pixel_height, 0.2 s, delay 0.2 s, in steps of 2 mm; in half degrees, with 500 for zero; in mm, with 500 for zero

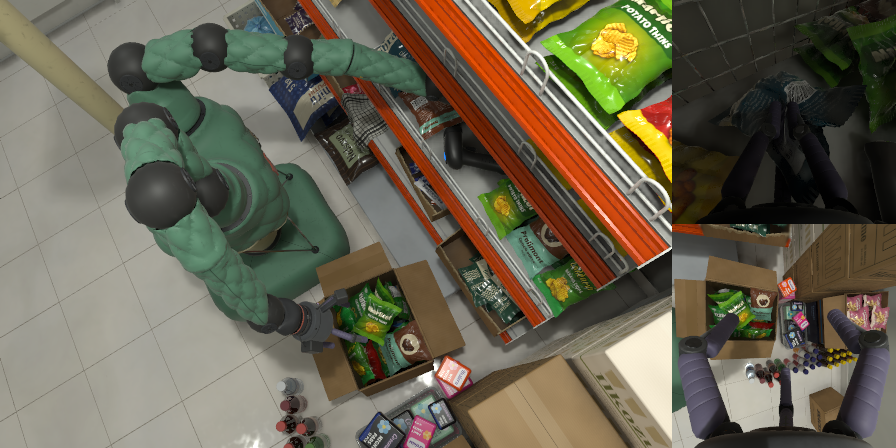R -168 1180 130, 57 82 -6, 72 -53 -44, 102. L 275 1239 699, 89 44 -8, 13 -44 -89, 9. Camera 1860, -16 94 31, 99 17 0

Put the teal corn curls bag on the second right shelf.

R348329340 L519106310500500500540
